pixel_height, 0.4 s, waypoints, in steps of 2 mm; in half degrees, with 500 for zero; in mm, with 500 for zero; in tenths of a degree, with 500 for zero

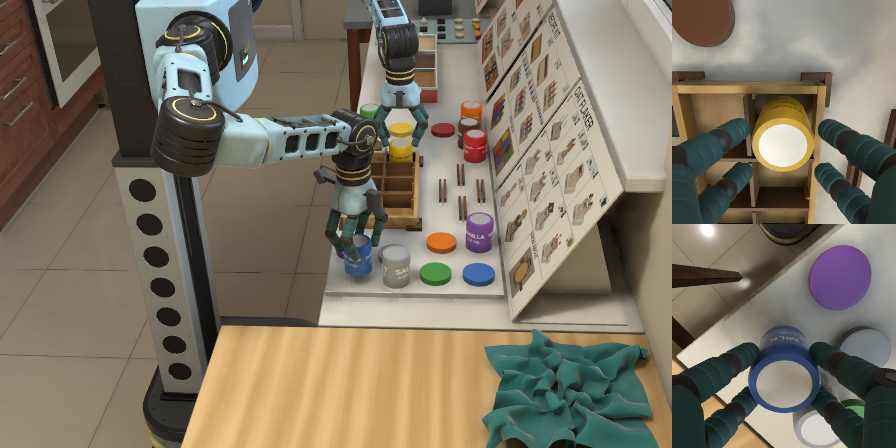R -7 825 1224, 0 100 0, 67 0 74, 34, tips 19 -25 131, 19 25 131, -19 26 131, -19 -26 131. L 98 819 1622, 0 100 0, 99 0 -10, 47, tips 19 31 130, 19 -32 130, -19 -32 131, -19 32 131. Base. Camera 1673, -3 54 84, 100 5 0

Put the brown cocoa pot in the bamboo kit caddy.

R368203439500529500482t500516494i500476491m500474490r500525490 L425116442500500500501t500501501i500500501m500499500r500501500 B500500500
